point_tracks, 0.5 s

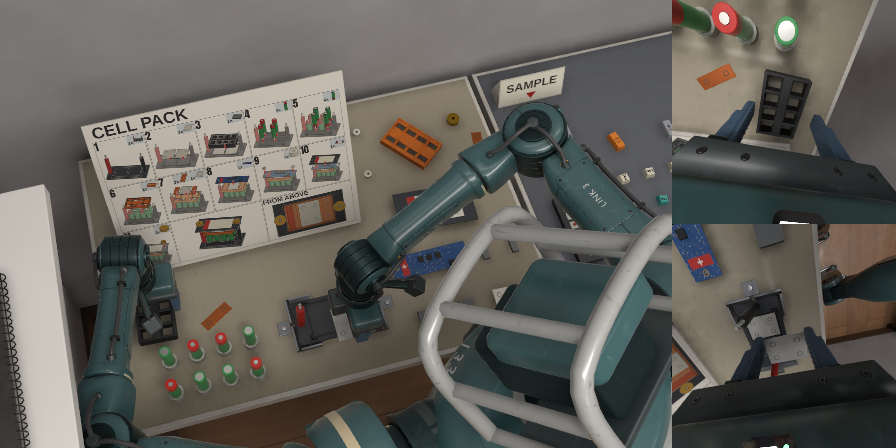R 34 153 1336, -1 45 89, 26 86 -43, 55. L -312 140 1369, -3 45 89, -98 17 -11, 78. Base. Camera 2144, 2 -44 -90
0: (358.2, 289.2, 1.229)
1: (349.5, 296.2, 1.352)
2: (361.9, 338.2, 1.320)
10: (134.5, 279.1, 1.262)
11: (118.8, 312.2, 1.364)
12: (177.7, 301.5, 1.375)
base: (0.000, 0.000, 0.000)

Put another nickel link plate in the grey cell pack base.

0: (331.4, 283.8, 1.287)
1: (325.7, 293.3, 1.408)
2: (335.6, 328.2, 1.380)
10: (134.4, 279.2, 1.262)
11: (118.8, 312.3, 1.364)
12: (177.6, 301.6, 1.375)
